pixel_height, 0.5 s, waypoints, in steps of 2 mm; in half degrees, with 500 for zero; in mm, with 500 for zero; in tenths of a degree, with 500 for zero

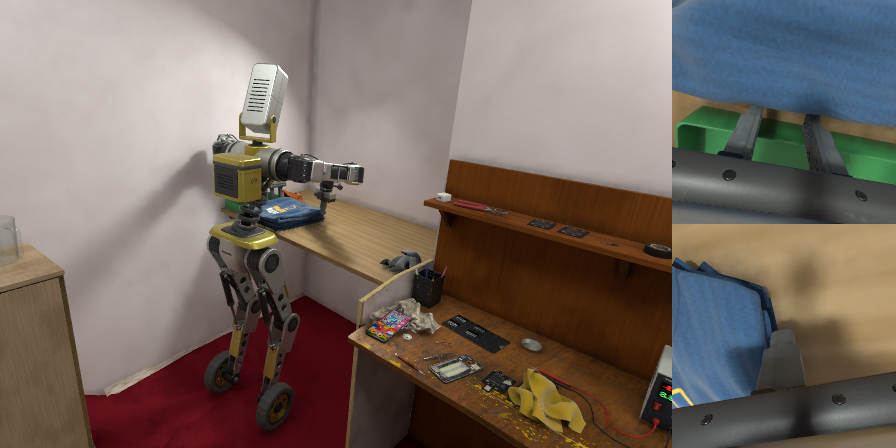R -33 603 1973, -10 99 10, 71 14 -69, 0. L -297 605 2154, 7 99 -7, -70 0 -72, 40. Base. Camera 1492, 2 32 95, 100 -6 0

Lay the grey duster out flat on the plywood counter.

R329206465500500500501 L277190467500500500500
